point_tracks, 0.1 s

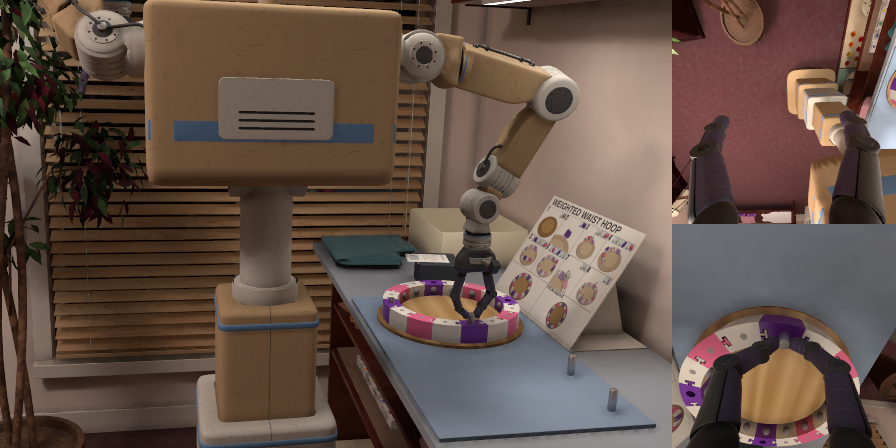R 295 191 1586, -3 97 22, -96 4 -29, 9, tips 0 -13 145, 0 13 146. L -458 -286 1538, -4 97 23, 98 -1 21, 126, tips 0 75 146, 0 -74 147. Base. Camera 1390, 4 -97 -23
0: (474.7, 257.9, 1.559)
1: (476.6, 310.6, 1.590)
2: (464.4, 311.6, 1.582)
3: (0.000, -0.013, 0.145)
4: (0.000, 0.013, 0.146)
10: (115.8, 28.7, 1.511)
11: (153.3, 88.4, 1.554)
12: (81.2, 86.6, 1.523)
13: (0.000, 0.075, 0.146)
14: (0.000, -0.074, 0.147)
base: (0.000, 0.000, 0.000)

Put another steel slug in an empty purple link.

0: (474.4, 260.3, 1.561)
1: (474.3, 313.0, 1.590)
2: (466.1, 313.7, 1.585)
3: (0.000, -0.002, 0.141)
4: (0.000, -0.004, 0.138)
10: (115.8, 28.7, 1.510)
11: (153.4, 88.4, 1.554)
12: (81.3, 86.7, 1.523)
